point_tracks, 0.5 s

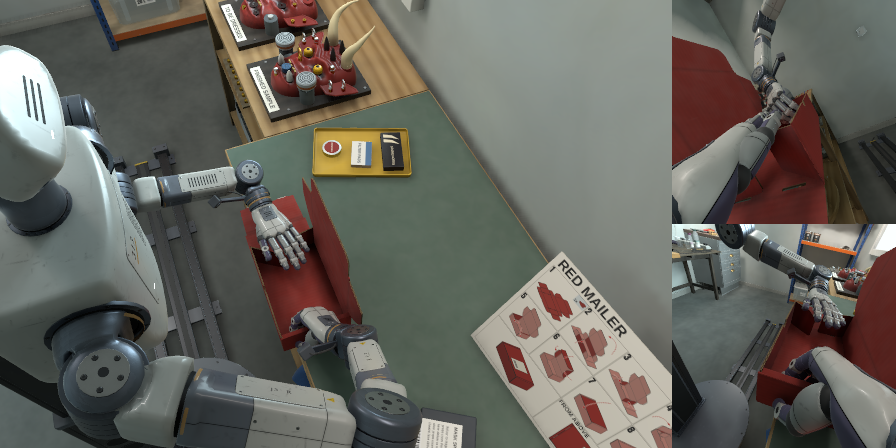R -84 256 1193, -44 56 70, -32 -83 47, 9, tips 15 38 122, 21 61 124, 5 62 123, -13 65 121, -28 67 109. L -147 93 1327, 17 91 37, -50 -24 83, 28, tips 50 -105 74, 27 -144 96, 4 -153 102, -17 -145 98, -40 -124 84. Camera 1181, 0 -54 -84
0: (319.8, 314.9, 1.109)
1: (299.0, 345.0, 1.186)
2: (295.3, 332.9, 1.200)
3: (0.015, 0.038, 0.122)
4: (0.021, 0.061, 0.124)
5: (0.005, 0.062, 0.123)
6: (-0.013, 0.065, 0.121)
7: (-0.028, 0.067, 0.109)
10: (264.3, 215.8, 1.283)
11: (271.1, 257.7, 1.347)
12: (279.1, 263.6, 1.307)
13: (0.050, -0.105, 0.074)
14: (0.027, -0.144, 0.096)
15: (0.004, -0.153, 0.102)
16: (-0.017, -0.145, 0.098)
17: (-0.040, -0.124, 0.084)

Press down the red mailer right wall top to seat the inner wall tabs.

0: (323.8, 317.9, 1.129)
1: (297.6, 346.3, 1.201)
2: (295.2, 338.0, 1.211)
3: (0.017, 0.043, 0.119)
5: (0.005, 0.062, 0.124)
6: (-0.013, 0.066, 0.121)
10: (264.8, 216.9, 1.286)
11: (270.9, 258.8, 1.350)
12: (279.0, 264.6, 1.311)
13: (0.049, -0.106, 0.074)
17: (-0.040, -0.123, 0.085)
